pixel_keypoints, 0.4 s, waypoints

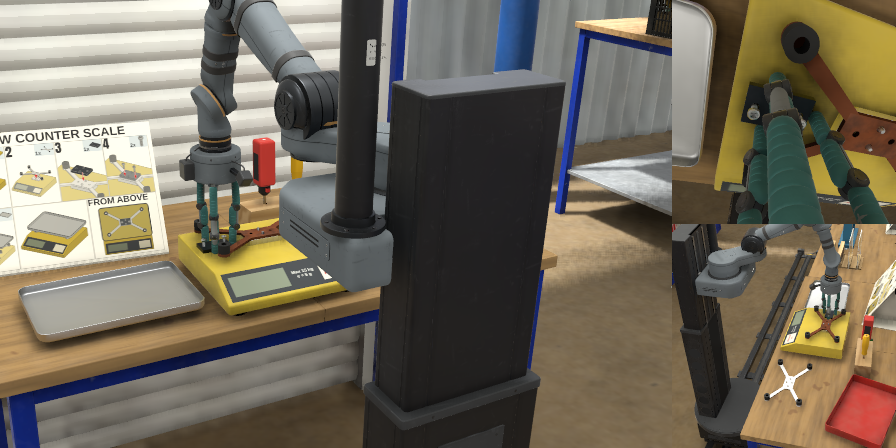R -244 34 1727, -3 92 38, 2 -38 92, 49. Base. Camera 768, 3 -93 -37

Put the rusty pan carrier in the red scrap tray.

R380441500379535496384511503 B500500500
